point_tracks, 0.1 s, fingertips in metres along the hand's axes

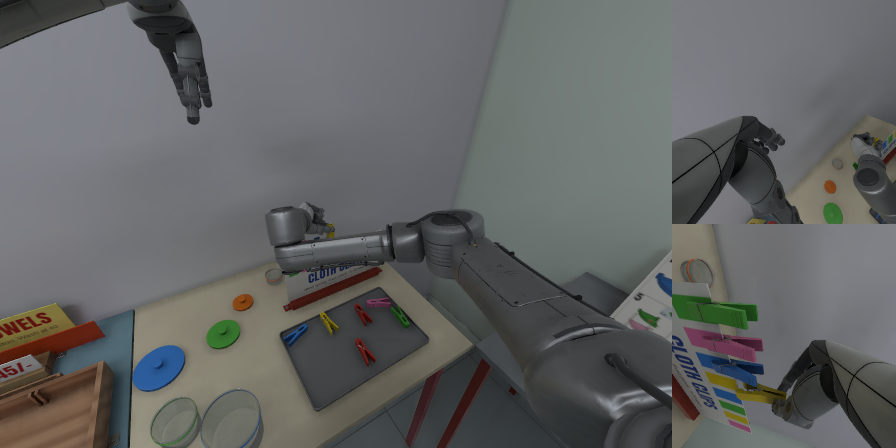R -23 8 828, 73 22 65, -49 -49 72, 1, tips 17 38 134, 18 62 135, 7 49 67, -11 46 60. L -221 -191 461, 0 83 56, 33 53 -79, 104, tips 9 10 133, 25 -112 135, 7 -113 135, -11 -113 131. Base. Camera 736, 0 -83 -56
0: (293.4, 216.2, 0.750)
1: (329.0, 227.5, 0.821)
2: (325.6, 223.9, 0.836)
3 thumb: (0.017, 0.038, 0.134)
4 index: (0.018, 0.062, 0.135)
5 middle: (0.007, 0.049, 0.067)
6 ring: (-0.011, 0.046, 0.060)
10: (176.3, 14.0, 0.394)
11: (196.9, 114.0, 0.412)
12: (200.9, 98.7, 0.509)
13 thumb: (0.009, 0.010, 0.133)
14 index: (0.025, -0.112, 0.135)
15 middle: (0.007, -0.113, 0.135)
16 ring: (-0.011, -0.113, 0.131)
base: (0.000, 0.000, 0.000)

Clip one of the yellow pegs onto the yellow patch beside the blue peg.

0: (294.0, 220.0, 0.758)
1: (328.9, 231.1, 0.829)
2: (325.7, 227.6, 0.843)
3 thumb: (0.017, 0.052, 0.129)
4 index: (0.020, 0.047, 0.129)
10: (176.3, 14.1, 0.394)
11: (196.9, 114.1, 0.412)
12: (200.9, 98.8, 0.509)
